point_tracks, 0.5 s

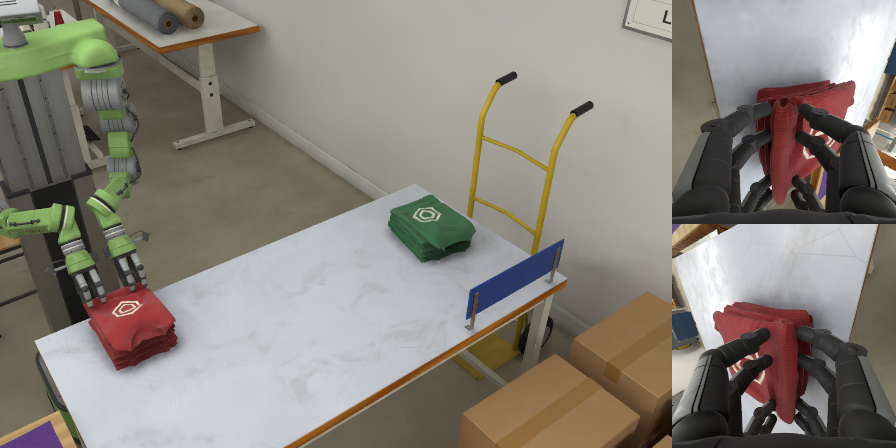R -681 220 1855, 36 93 6, -48 13 87, 28, tips 18 -22 146, 18 22 146, -18 22 146, -18 -22 146. L -583 178 1915, 36 93 6, 48 -12 -87, 29, tips 18 23 146, 18 -22 146, -18 -22 146, -18 22 146. Base. Camera 1322, -1 -82 -57
0: (78.0, 261.3, 1.848)
1: (95.5, 300.4, 1.834)
2: (92.8, 300.9, 1.876)
3: (0.018, -0.022, 0.146)
4: (0.018, 0.022, 0.146)
5: (-0.018, 0.022, 0.146)
6: (-0.018, -0.022, 0.146)
10: (119.7, 245.8, 1.907)
11: (137.0, 283.6, 1.894)
12: (133.5, 284.4, 1.936)
13: (0.018, 0.023, 0.146)
14: (0.018, -0.022, 0.146)
15: (-0.018, -0.022, 0.146)
16: (-0.018, 0.022, 0.146)
base: (0.000, 0.000, 0.000)

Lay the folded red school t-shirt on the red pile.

0: (76.6, 258.7, 1.852)
1: (93.9, 298.1, 1.842)
2: (91.1, 298.0, 1.883)
3: (0.018, -0.021, 0.146)
4: (0.018, 0.021, 0.146)
5: (-0.018, 0.021, 0.146)
6: (-0.018, -0.021, 0.146)
10: (118.2, 243.5, 1.911)
11: (135.4, 281.6, 1.902)
12: (131.8, 281.8, 1.943)
13: (0.018, 0.022, 0.146)
16: (-0.018, 0.021, 0.146)
